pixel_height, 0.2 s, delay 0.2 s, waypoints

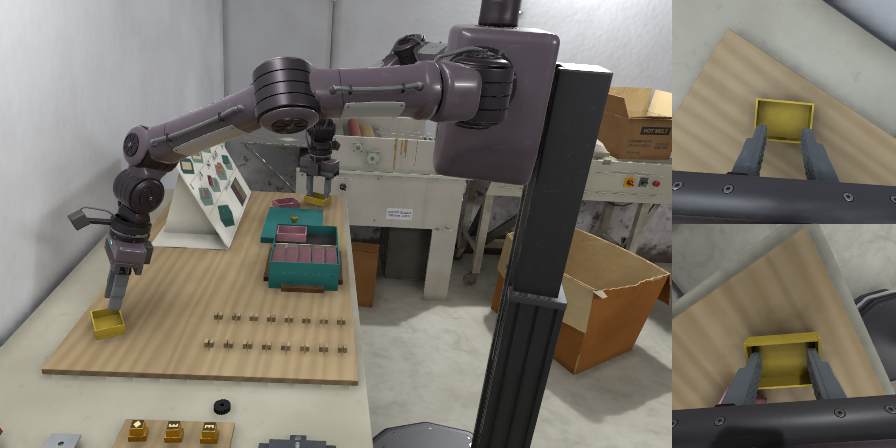R -21 554 1548, 0 100 0, 91 0 -42, 45. L -374 521 847, -25 96 -14, -49 0 87, 35. Base. Camera 592, 2 38 92, 100 -6 0

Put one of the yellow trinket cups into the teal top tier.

R318182098500500500503 L112297071500500500501 B500500500
